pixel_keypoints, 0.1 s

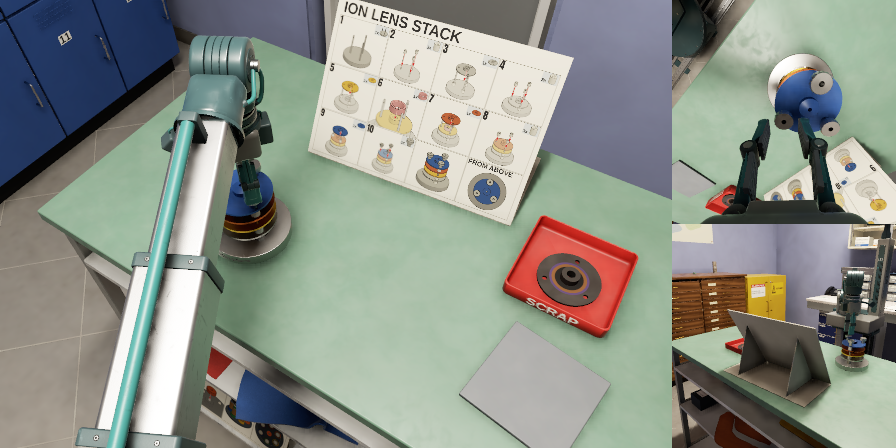R -136 -61 925, 3 62 79, -30 -75 60, 37. Camera 845, -3 -62 -78

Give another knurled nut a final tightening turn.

R402361506418464505410426505
